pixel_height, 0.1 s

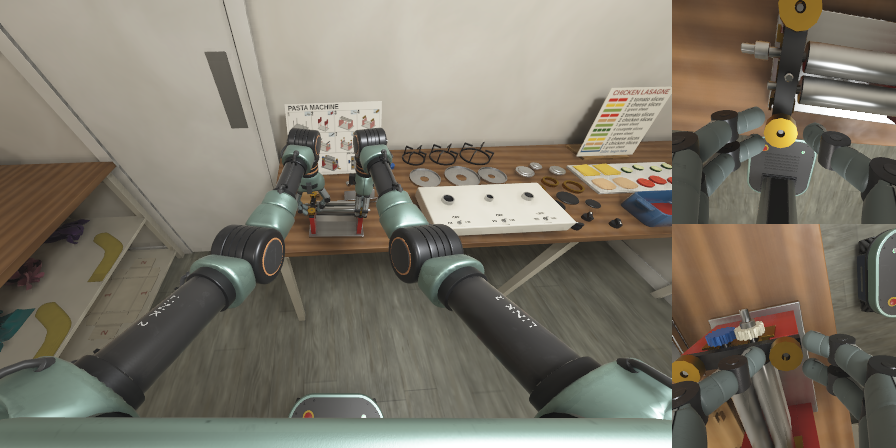R 84 539 532, 0 100 0, -15 0 -99, 27, tips 0 -23 145, 12 22 147, -12 22 146. L -78 539 532, 0 100 1, 100 0 9, 28, tips 0 23 145, 12 -22 146, -12 -22 147. Base. Head 0 49. Camera 671, 0 76 65, 100 0 0

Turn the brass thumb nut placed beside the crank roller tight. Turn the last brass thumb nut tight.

R360207131500480500500t500500500i500500500m500500500 L311207131500441500499t500500500i500500500m500500500 B500500500 E500500
